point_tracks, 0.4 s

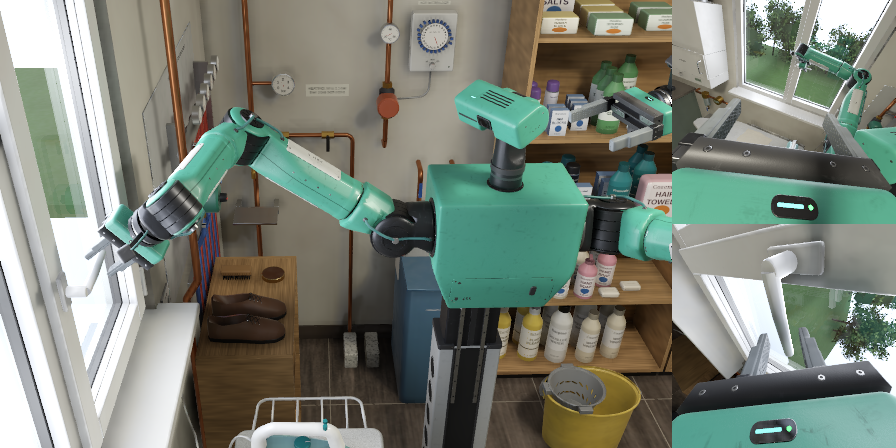R -420 67 1307, -73 45 50, -67 -62 -41, 39. L 454 -166 1269, -93 32 -16, -32 -51 80, 110. Camera 2320, 0 -85 -52
0: (142.0, 230.0, 1.246)
1: (115.0, 269.7, 1.319)
2: (88.8, 249.9, 1.295)
10: (653.7, 107.8, 1.288)
11: (573.1, 113.5, 1.320)
12: (617.9, 143.9, 1.217)

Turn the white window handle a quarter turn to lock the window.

0: (134.5, 236.3, 1.258)
1: (99.7, 268.9, 1.323)
2: (90.8, 262.3, 1.315)
10: (654.7, 108.1, 1.288)
11: (574.1, 113.7, 1.320)
12: (619.0, 144.2, 1.216)
